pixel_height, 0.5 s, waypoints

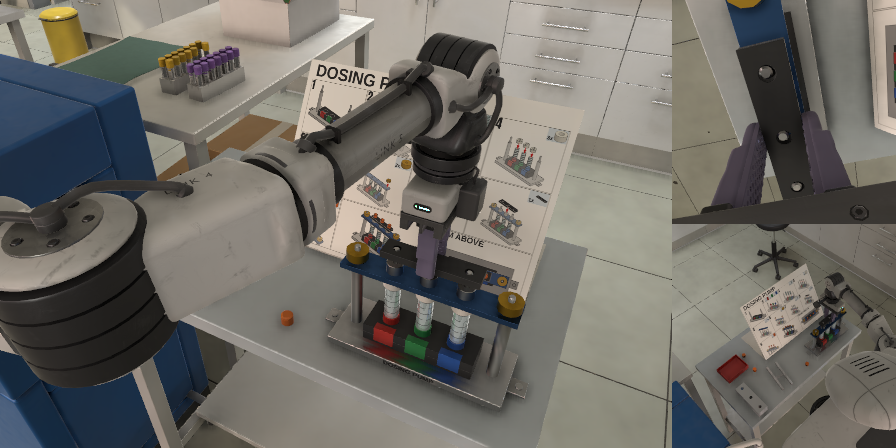R 109 415 476, 0 100 -1, 48 1 88, 27. Base. Camera 579, -1 61 79, 100 1 0

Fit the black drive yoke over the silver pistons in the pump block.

R430264152500500500510
